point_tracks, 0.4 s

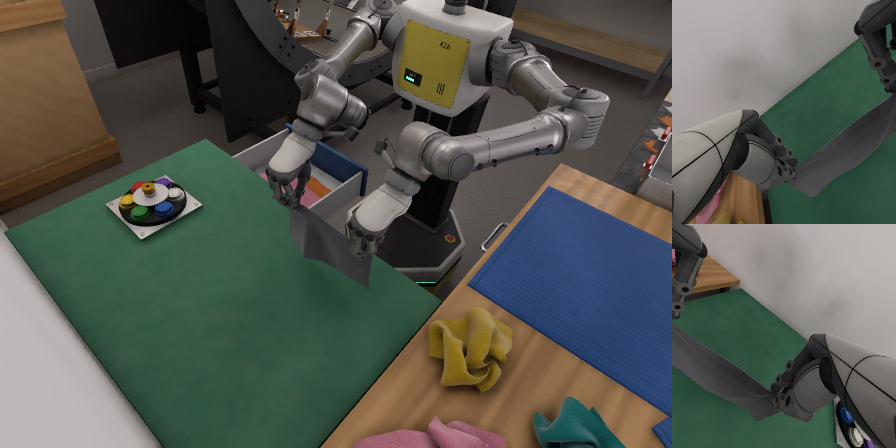R -98 -48 885, -7 71 70, -64 51 -58, 0, tips 16 36 134, 25 49 134, 6 49 134, -11 47 60. L 53 51 801, -7 71 70, 69 -47 54, 0, tips 17 -39 135, 26 -53 135, 7 -53 135, -11 -46 60. Base. Camera 1593, 6 -70 -71
0: (290.1, 156.5, 0.801)
1: (293.8, 199.1, 0.891)
2: (287.4, 203.4, 0.880)
3: (0.016, 0.036, 0.134)
4: (0.025, 0.049, 0.134)
5: (0.006, 0.049, 0.134)
6: (-0.011, 0.047, 0.060)
10: (369.4, 204.0, 0.716)
11: (364.9, 245.8, 0.806)
12: (358.3, 250.9, 0.795)
13: (0.017, -0.039, 0.135)
14: (0.026, -0.053, 0.135)
15: (0.007, -0.053, 0.135)
16: (-0.011, -0.046, 0.060)
base: (0.000, 0.000, 0.000)

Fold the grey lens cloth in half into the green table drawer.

0: (290.2, 156.7, 0.801)
1: (293.8, 199.2, 0.892)
2: (287.4, 203.5, 0.880)
3: (0.017, 0.048, 0.130)
4: (0.024, 0.045, 0.132)
5: (0.006, 0.044, 0.132)
10: (369.8, 204.4, 0.716)
11: (365.3, 246.2, 0.806)
12: (358.7, 251.3, 0.795)
13: (0.018, -0.057, 0.129)
14: (0.023, -0.045, 0.132)
15: (0.006, -0.047, 0.132)
16: (-0.011, -0.045, 0.061)
base: (-0.101, -0.039, 0.001)
